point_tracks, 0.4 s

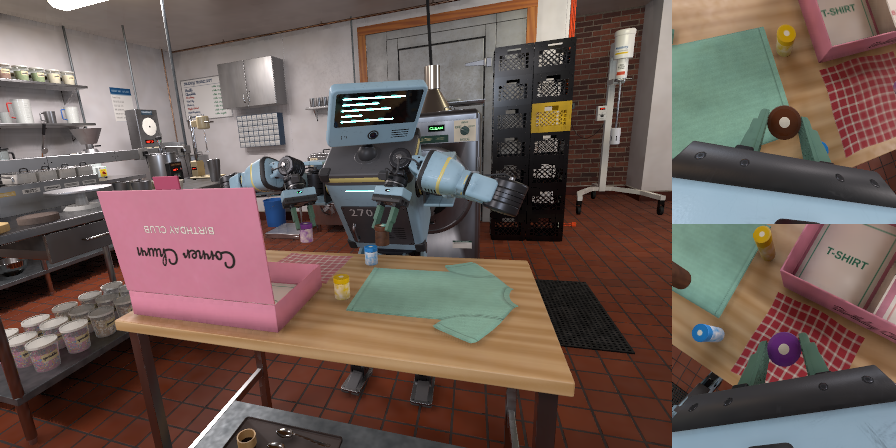R -99 3 1217, 25 94 -25, -93 16 -34, 41. L 138 7 1121, -31 95 -11, -66 -12 74, 41. Base. Camera 436, -7 -97 -24
0: (296.4, 190.3, 1.247)
1: (313.6, 222.5, 1.227)
2: (295.6, 225.5, 1.206)
10: (392.7, 188.1, 1.135)
11: (373.6, 224.2, 1.144)
12: (388.9, 226.8, 1.098)
base: (0.000, 0.000, 0.000)

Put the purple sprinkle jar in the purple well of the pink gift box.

0: (296.5, 190.2, 1.247)
1: (312.1, 222.7, 1.225)
2: (297.4, 225.1, 1.208)
10: (392.8, 188.0, 1.135)
11: (375.1, 224.4, 1.140)
12: (387.6, 226.5, 1.102)
base: (0.013, -0.062, 0.003)
